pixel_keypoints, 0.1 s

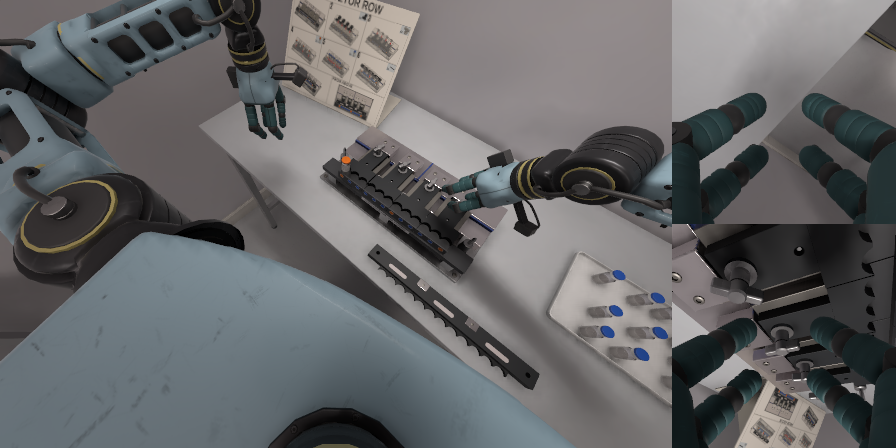R 261 -67 473, -21 0 98, -90 39 -19, 30, tips 18 -23 131, 19 23 131, -19 23 131, -19 -23 131. L -142 -216 501, 0 44 90, -7 90 -44, 20, tips 19 18 131, 19 -18 131, -19 -18 131, -19 18 131. Base. Camera 549, 0 -44 -90

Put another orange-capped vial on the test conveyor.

R731473457672473468651483472t500500500i500500500m500500500r500500500 L419271500434363503438347497i500500501m500500500r500500500 B500500500
